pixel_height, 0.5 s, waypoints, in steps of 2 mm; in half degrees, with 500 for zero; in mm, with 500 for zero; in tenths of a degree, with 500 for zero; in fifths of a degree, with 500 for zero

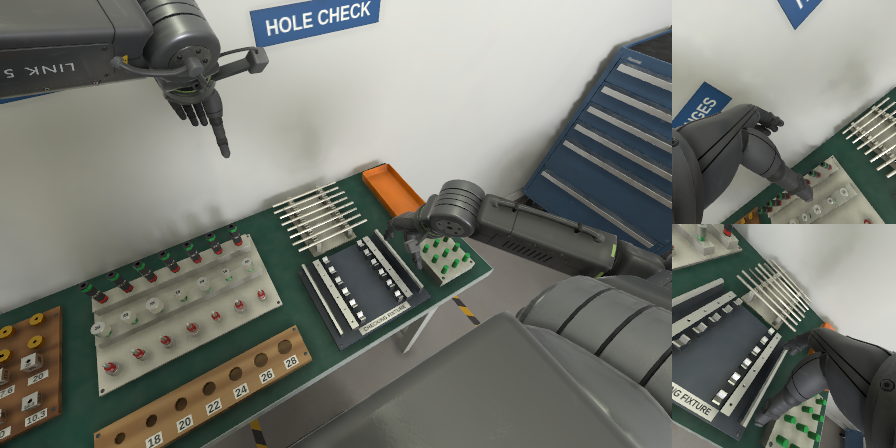R 144 534 351, 9 98 -15, -49 17 86, 81, tips 13 -11 103, 20 89 104, 5 90 105, -8 34 56, -18 33 50. L -189 279 401, 0 100 0, 48 0 -88, 81, tips 13 10 103, 18 -89 104, 3 -90 105, -11 -90 102, -24 -88 86. Base. Head -29 52. Camera 1477, 0 79 62, 100 0 0

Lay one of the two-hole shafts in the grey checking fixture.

R396252468520500513472t500519501i500479501m500482500r500500500l500500500 L216133599 B500500500
